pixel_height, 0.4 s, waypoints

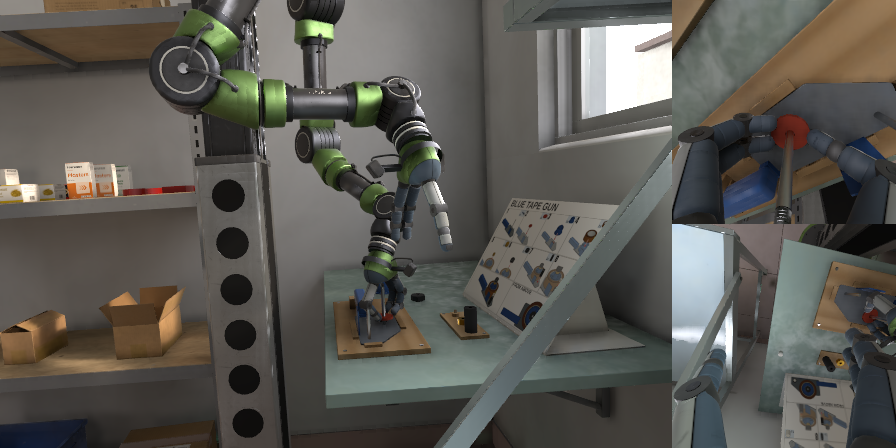R 134 96 695, 0 100 0, -31 0 95, 126, tips 0 -75 146, 12 74 147, -12 74 147. L 94 306 935, 7 100 7, -67 10 -74, 30, tips 0 31 129, 12 -15 131, -12 -16 131. Base. Camera 338, -1 10 100, 100 6 0

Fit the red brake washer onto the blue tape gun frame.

R420235242500500500500 L386318026500500500485t500498499i500502499m500503498 B500500500
